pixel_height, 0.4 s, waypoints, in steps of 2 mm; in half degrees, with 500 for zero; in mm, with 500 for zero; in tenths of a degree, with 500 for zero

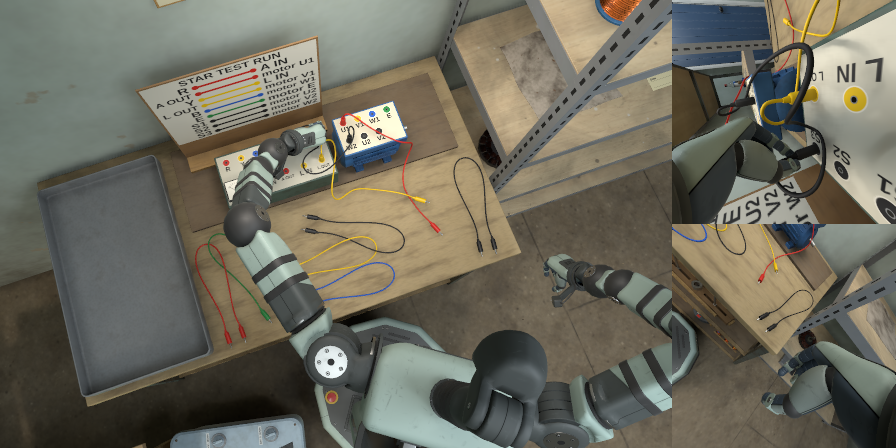R 525 1297 173, 8 94 -32, -26 33 91, 17, tips 13 19 104, 12 60 105, 6 36 62, -8 34 55. L -64 1316 584, -4 71 70, -100 0 -5, 0, tips 13 -32 104, 14 -46 106, 5 -37 57, -9 -35 50. Base. Camera 2268, 0 97 24, 100 0 0

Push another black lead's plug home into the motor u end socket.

R551280486499499501500t500500500i500500500m500500500r500501500 L313128476500500501512t500510500i498489499m500500504r500501504 B500500500
